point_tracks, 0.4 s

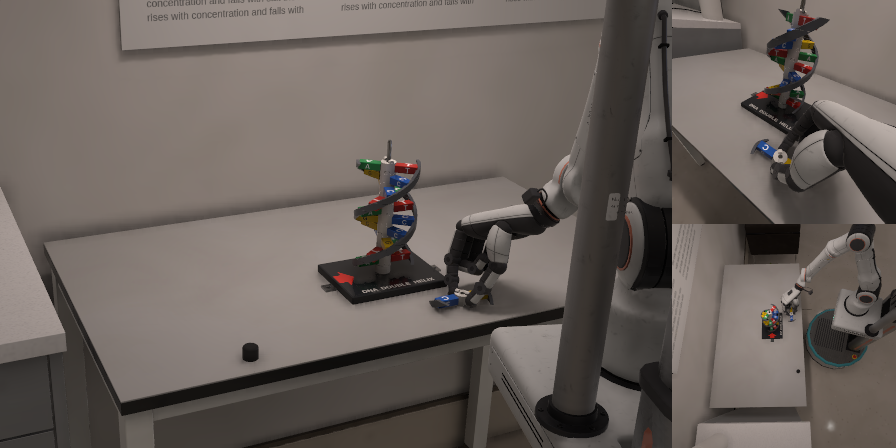R 227 121 1738, -35 93 10, -66 -32 68, 9, tips 22 43 176, 22 85 177, 9 61 101, -14 57 90, -30 56 81. Camera 794, 3 -92 -38
0: (486.1, 228.0, 1.726)
1: (468.0, 293.5, 1.728)
2: (455.9, 287.6, 1.748)
3: (0.022, 0.043, 0.176)
4: (0.022, 0.085, 0.177)
5: (0.009, 0.061, 0.101)
6: (-0.014, 0.057, 0.090)
7: (-0.030, 0.056, 0.081)

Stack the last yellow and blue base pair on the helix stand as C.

0: (486.6, 221.8, 1.721)
1: (466.5, 286.5, 1.727)
2: (458.1, 282.4, 1.741)
3: (0.022, 0.058, 0.172)
4: (0.024, 0.071, 0.173)
5: (0.009, 0.062, 0.094)
6: (-0.014, 0.059, 0.083)
7: (-0.030, 0.058, 0.076)
